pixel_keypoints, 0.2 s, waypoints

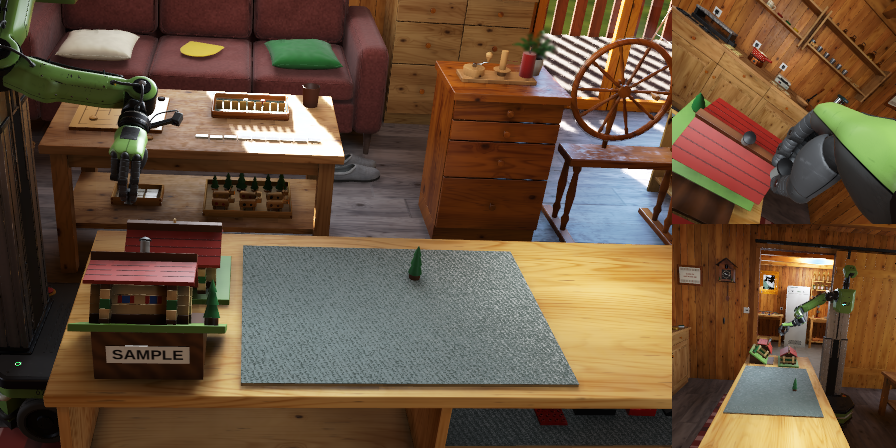R -410 -58 1653, -12 99 12, 6 13 -99, 10, tips 15 34 124, 23 58 125, 6 59 124, -10 43 55. Base. Camera 1036, 8 -87 -49

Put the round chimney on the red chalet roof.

R328379522327460534324464541t501512497i499494499m500494497r499500500 B499500500
